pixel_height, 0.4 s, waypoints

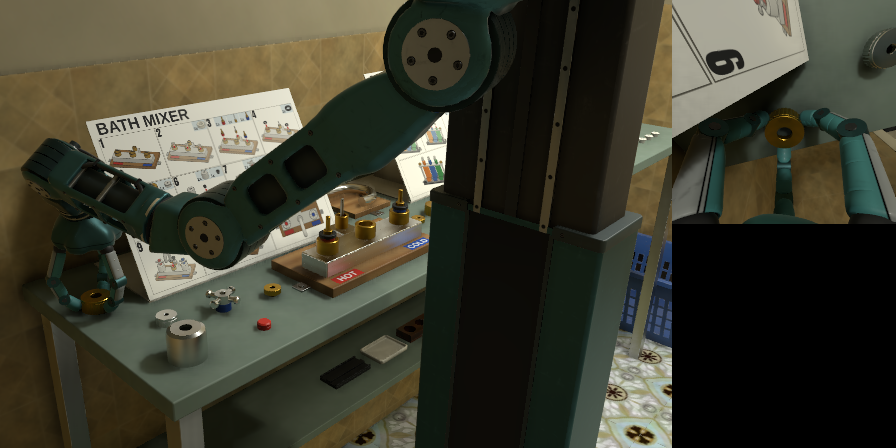R -367 508 926, 0 100 0, -4 0 -100, 42, tips 0 -29 152, 26 15 152, -25 14 152. Base. Camera 526, 0 38 92, 100 -1 0

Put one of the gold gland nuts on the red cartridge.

R094288032500500500484t500510496i487492494m513492494 B500500500
